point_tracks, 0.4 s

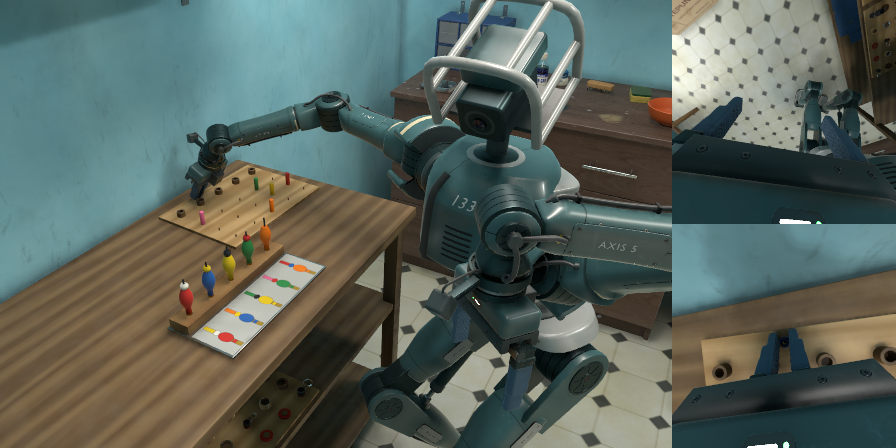R -383 -87 1655, -42 62 67, 48 -47 74, 15. L 183 173 739, 1 85 53, -33 -50 80, 110. Base. Camera 822, -2 -85 -53
0: (208.5, 162.0, 1.575)
1: (192.1, 194.4, 1.643)
2: (200.4, 189.0, 1.668)
10: (495.8, 285.9, 0.676)
11: (457.4, 329.4, 0.792)
12: (513.3, 401.8, 0.687)
base: (0.000, 0.000, 0.000)

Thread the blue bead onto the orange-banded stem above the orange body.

0: (208.5, 155.8, 1.563)
1: (193.9, 187.5, 1.635)
2: (198.6, 184.4, 1.650)
